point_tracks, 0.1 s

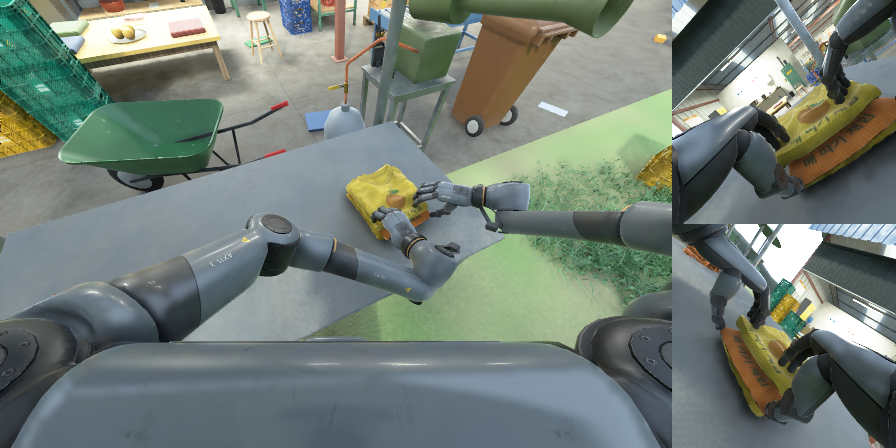R 283 -53 719, -41 32 85, -82 -53 -20, 54, tips 16 7 123, 26 77 124, 6 78 124, -15 78 121. L 157 7 682, -19 12 98, 37 93 -5, 54, tips 17 -7 123, 26 -77 125, 6 -77 124, -15 -78 121. Base. Head 0 58. Camera 649, 0 -53 -85
0: (455.9, 190.0, 0.617)
1: (431.8, 212.8, 0.727)
2: (414.5, 200.2, 0.712)
3: (0.016, 0.007, 0.123)
4: (0.026, 0.077, 0.124)
5: (0.006, 0.078, 0.124)
6: (-0.015, 0.078, 0.121)
10: (406.1, 220.2, 0.565)
11: (391.1, 236.7, 0.680)
12: (382.0, 214.2, 0.683)
13: (0.017, -0.007, 0.123)
14: (0.026, -0.077, 0.125)
15: (0.006, -0.077, 0.124)
16: (-0.015, -0.078, 0.121)
base: (0.000, 0.000, 0.000)
head: (-0.001, 1.013)

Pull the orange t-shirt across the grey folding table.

0: (458.3, 189.1, 0.611)
1: (432.6, 211.6, 0.720)
2: (417.2, 200.3, 0.707)
3: (0.016, 0.016, 0.124)
4: (0.026, 0.078, 0.124)
10: (407.9, 220.1, 0.557)
11: (392.0, 235.5, 0.672)
12: (383.8, 215.3, 0.675)
13: (0.017, -0.016, 0.123)
15: (0.006, -0.078, 0.124)
16: (-0.016, -0.078, 0.121)
head: (-0.004, 1.013)
